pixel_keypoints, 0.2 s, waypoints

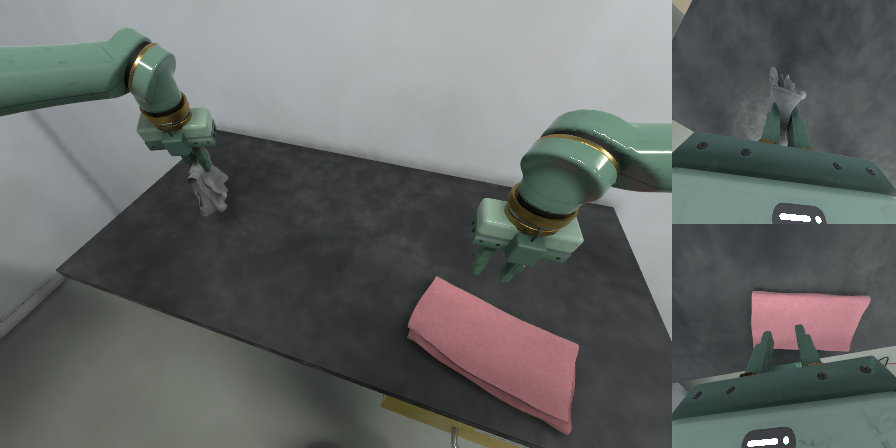R 244 71 443, 1 66 75, 95 22 -21, 32. L -275 -120 578, -3 47 88, 99 -11 9, 11. Base. Head 0 49. Camera 1366, 0 -66 -75

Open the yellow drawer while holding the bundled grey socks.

R693488500 L331332502365400506352403504 B500500500 E500500
